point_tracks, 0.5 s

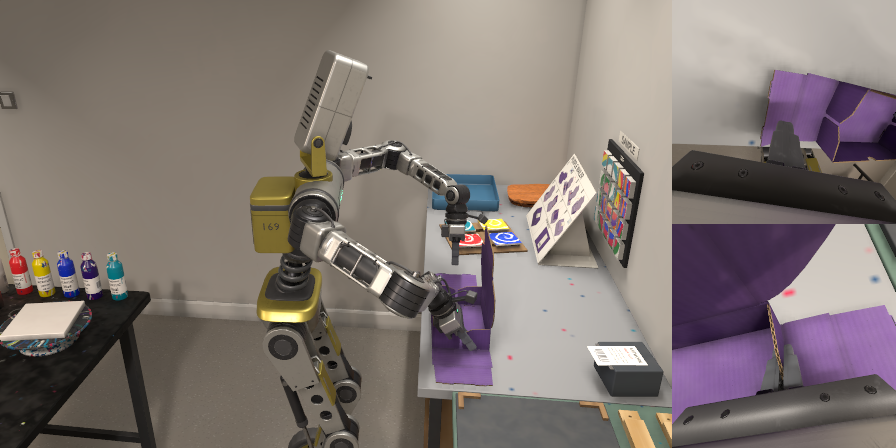R 357 318 1604, 59 77 25, -13 40 -91, 2. L 372 116 1897, 0 99 15, -13 15 -98, 0. Base. Camera 961, -3 -92 -40
0: (445.2, 310.3, 1.573)
1: (469.6, 340.9, 1.614)
2: (470.3, 345.8, 1.593)
10: (455.4, 222.2, 1.878)
11: (454.3, 260.8, 1.887)
12: (453.9, 259.5, 1.906)
base: (0.000, 0.000, 0.000)

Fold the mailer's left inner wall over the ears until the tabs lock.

0: (444.1, 314.1, 1.577)
1: (468.6, 344.8, 1.616)
2: (469.2, 349.2, 1.598)
10: (454.5, 237.0, 1.930)
11: (453.4, 274.5, 1.938)
12: (453.0, 273.1, 1.958)
